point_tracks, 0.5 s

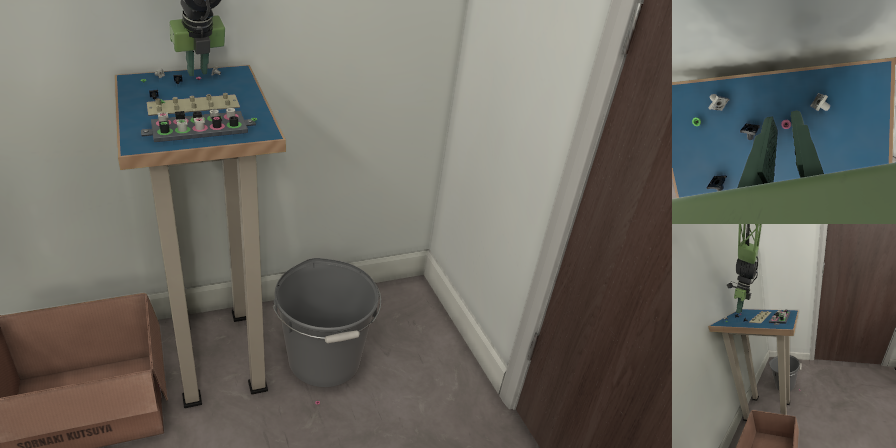R -324 -352 1483, -18 58 79, 90 -22 37, 20. Camera 1401, 4 -81 -58
0: (196.5, 30.0, 1.388)
1: (187.9, 73.5, 1.475)
2: (204.6, 71.2, 1.490)

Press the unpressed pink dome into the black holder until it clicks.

0: (193.7, 21.5, 1.400)
1: (188.9, 73.3, 1.467)
2: (205.2, 70.5, 1.484)
